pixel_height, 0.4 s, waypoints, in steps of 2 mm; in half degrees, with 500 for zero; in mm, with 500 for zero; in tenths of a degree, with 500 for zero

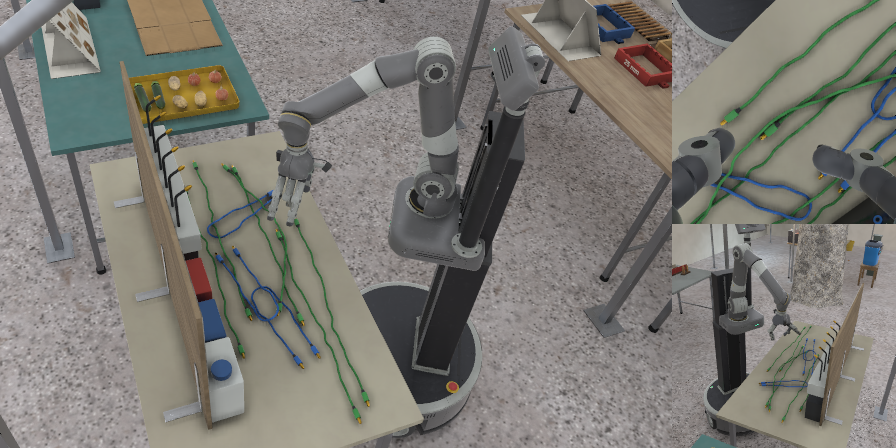R 17 1424 1423, 8 99 -8, -39 -4 -92, 62, tips 0 -53 176, 30 125 157, 0 32 161, -30 125 157. Base. Camera 2454, 7 73 68, 100 -9 0

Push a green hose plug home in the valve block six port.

R296227496496507498473t500521482i500500500m500492499r500500500
